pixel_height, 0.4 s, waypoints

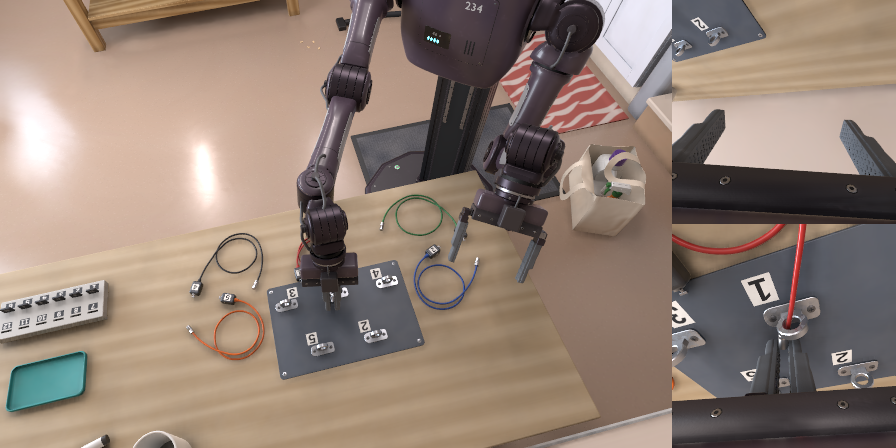R -50 883 344, 1 93 -37, 100 0 2, 8. L 229 706 342, -29 71 -64, 95 12 -30, 110. Camera 908, -4 85 52, 100 5 0

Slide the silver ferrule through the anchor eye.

R318310023482529501492 L486264202
